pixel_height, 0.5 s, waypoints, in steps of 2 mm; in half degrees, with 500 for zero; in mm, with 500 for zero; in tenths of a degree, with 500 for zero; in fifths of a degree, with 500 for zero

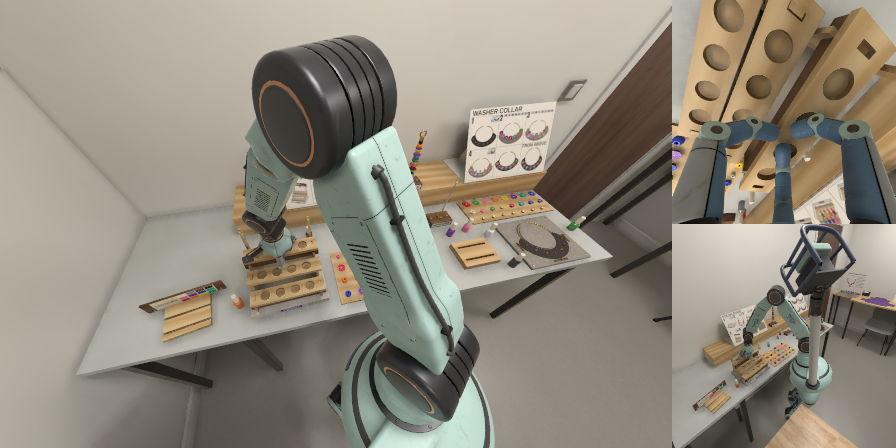R -178 613 409, -6 97 22, -24 -22 94, 17, tips 0 -15 132, 16 7 133, -15 7 133. Base. Head -43 49. Camera 1557, 0 75 66, 100 0 0

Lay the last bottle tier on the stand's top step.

R280250478499500500485t500503499i471493472m529493473 B500500500 E501500
